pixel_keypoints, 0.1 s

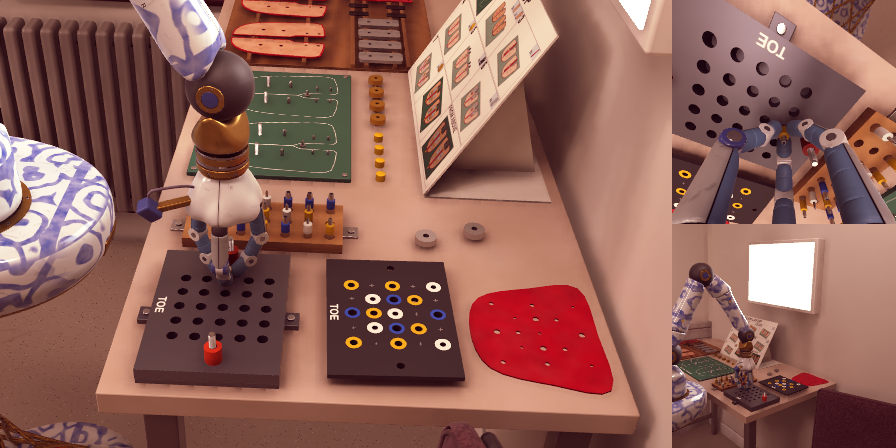R -135 56 1053, -5 81 58, 4 -58 81, 8, tips 0 -12 147, 10 6 147, -11 6 146. Base. Camera 702, 4 -81 -58

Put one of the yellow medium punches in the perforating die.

R388445500389579498392554502t500498500i501501500m499501500 B500500500
